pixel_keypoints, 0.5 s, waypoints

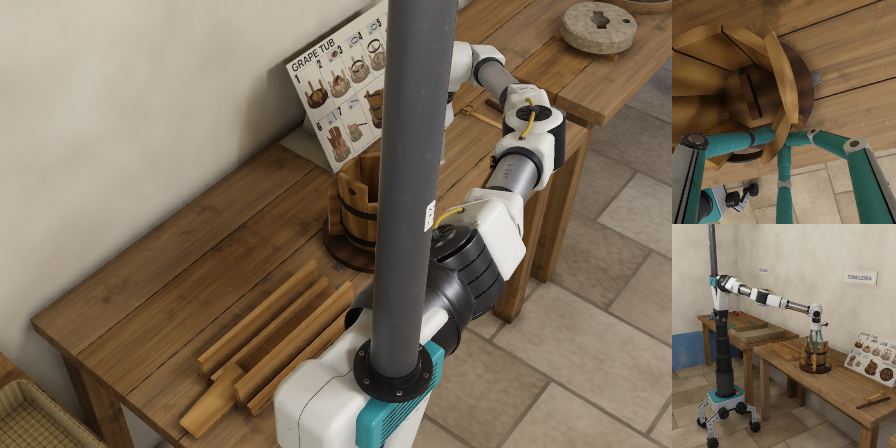R 182 -116 1901, -13 70 70, 99 5 14, 7, tips 0 -18 199, 6 3 198, -4 3 197. Base. Camera 1459, 0 -70 -71

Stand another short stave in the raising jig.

R591365506573427505588429506t499521493i495486496m510483493 B500500500
